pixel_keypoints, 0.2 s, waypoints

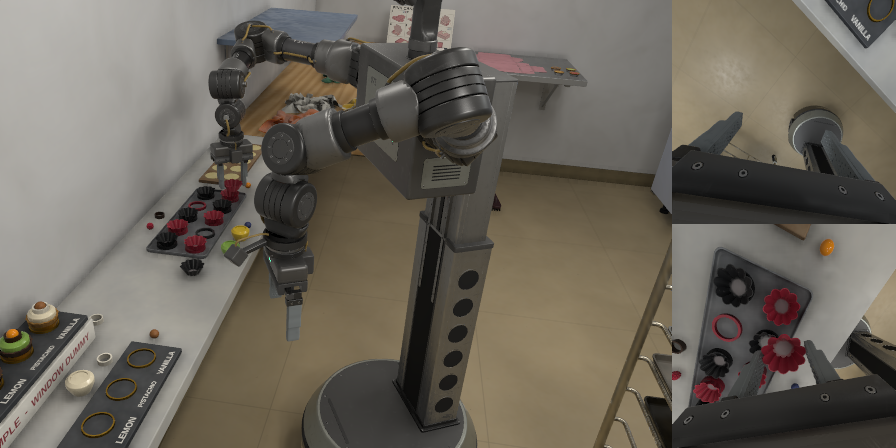R -299 -120 1696, -5 88 47, 88 -18 44, 55. L -88 147 985, -6 88 47, -31 -46 83, 110. Base. Camera 1644, 6 -88 -47

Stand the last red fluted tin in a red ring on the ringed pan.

R377379494368440495390435493 L448537500 B500500500
